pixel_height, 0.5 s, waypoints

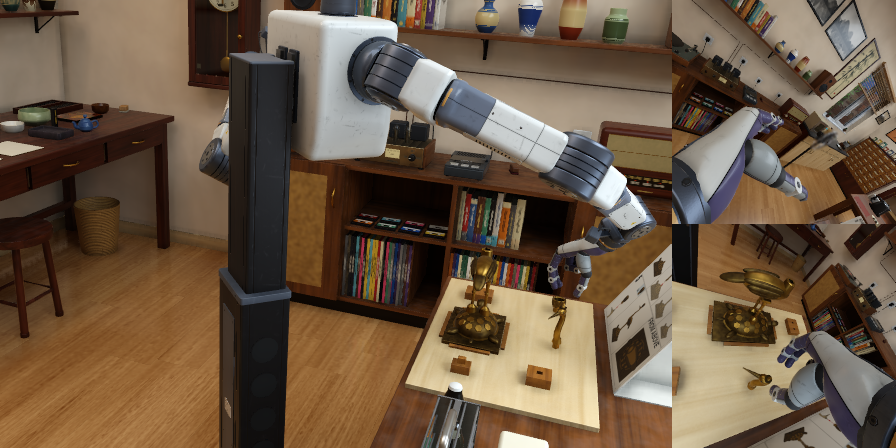R 554 613 1378, 0 100 0, -60 0 80, 37, tips 15 22 124, 24 73 125, 6 73 125, -10 40 66, -22 40 59. L -10 249 1954, 97 14 -19, -20 4 -98, 96, tips 15 12 123, 21 -106 124, 4 -106 125, -13 -107 122, -28 -104 102. Base. Camera 782, 2 34 94, 100 -6 0

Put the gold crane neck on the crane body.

R561309110500500500503t500497500i500502500m500501501r500500500l500499501
